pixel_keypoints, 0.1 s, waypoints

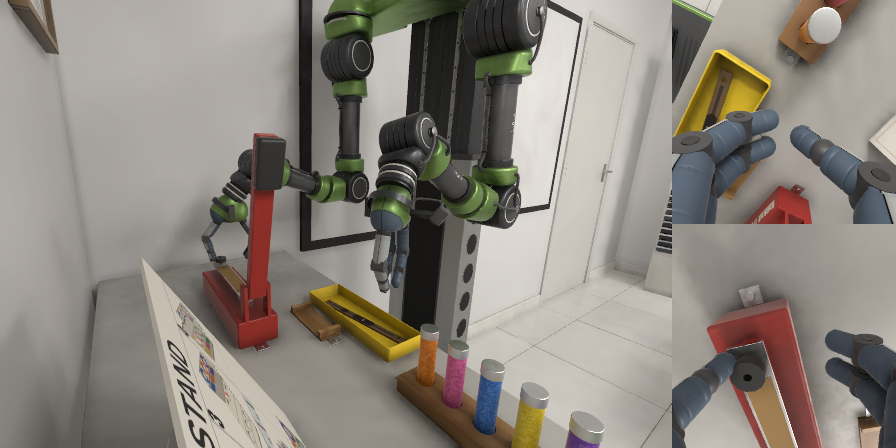R -269 77 846, -3 97 23, 91 -7 41, 66, tips 0 -45 145, 12 38 146, -12 39 147. L 83 90 533, -2 97 23, -45 20 -87, 9, tips 0 13 145, 12 -12 146, -12 -13 146. Base. Camera 1176, 2 -97 -23

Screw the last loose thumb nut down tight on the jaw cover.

R400474515388543520416538511t500507500i500499500m500500500 L554472502547586497553576505t500500500i500500500m500500500 B500500500
